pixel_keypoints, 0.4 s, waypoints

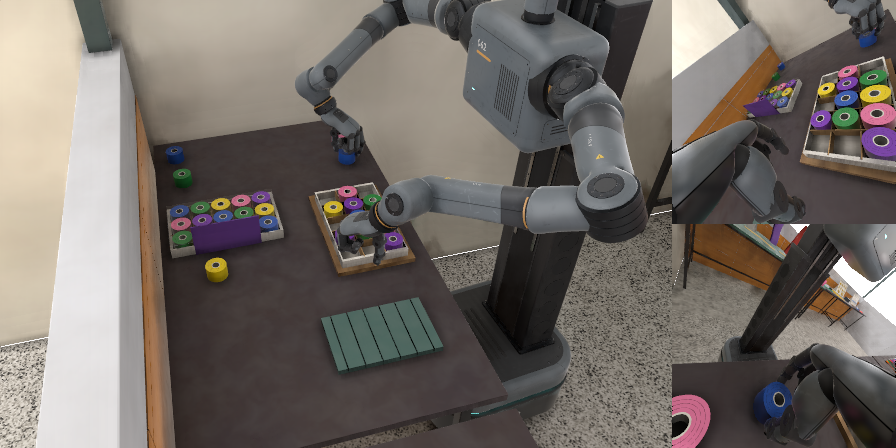R 34 -208 1723, 1 76 65, 87 32 -38, 30, tips 17 11 123, 26 72 125, 6 44 75, -13 40 67. L 52 62 1307, 2 77 64, 87 31 -39, 41, tips 17 -7 123, 27 -85 125, 6 -44 75, -13 -40 67. Base. Camera 997, -1 -76 -65

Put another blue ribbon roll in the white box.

R515325465509380465520385468t501513499i499488498m500500495r500500495 L524476500535547501512535499t500500500i500500500m500500500r500500500 B500500500
